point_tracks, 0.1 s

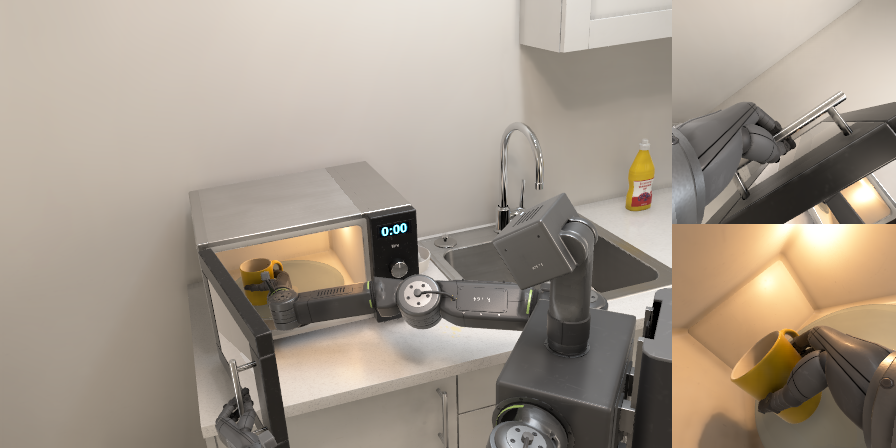R -186 139 1568, -76 -2 65, 61 -37 70, 72, tips 13 -3 105, 17 83 106, 3 80 105, -11 80 102, -23 80 89. L -154 296 1095, 20 -57 80, 97 1 -23, 0, tips 12 -43 101, 18 -41 105, 4 -41 102, -10 -38 102, -23 -41 91. Camera 794, -9 -91 -40
0: (294.7, 283.1, 1.490)
1: (246.5, 287.4, 1.535)
2: (272.3, 271.4, 1.600)
3: (0.013, -0.003, 0.105)
4: (0.017, 0.083, 0.106)
5: (0.003, 0.080, 0.105)
6: (-0.011, 0.080, 0.102)
7: (-0.023, 0.080, 0.089)
10: (222.1, 454.8, 1.000)
11: (251.1, 395.1, 1.093)
12: (240.2, 394.3, 1.098)
13: (0.012, -0.043, 0.101)
14: (0.018, -0.041, 0.105)
15: (0.004, -0.041, 0.102)
16: (-0.010, -0.038, 0.102)
17: (-0.023, -0.041, 0.091)

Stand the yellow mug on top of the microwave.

0: (294.2, 279.0, 1.484)
1: (247.9, 281.9, 1.535)
2: (269.7, 268.5, 1.589)
3: (0.016, 0.043, 0.098)
4: (0.017, 0.064, 0.108)
5: (0.003, 0.069, 0.104)
6: (-0.010, 0.073, 0.103)
7: (-0.023, 0.080, 0.090)
10: (222.7, 456.7, 0.995)
11: (251.4, 396.6, 1.089)
12: (240.4, 395.9, 1.093)
13: (0.020, -0.068, 0.084)
14: (0.015, -0.018, 0.092)
15: (0.004, -0.036, 0.100)
17: (-0.023, -0.039, 0.090)
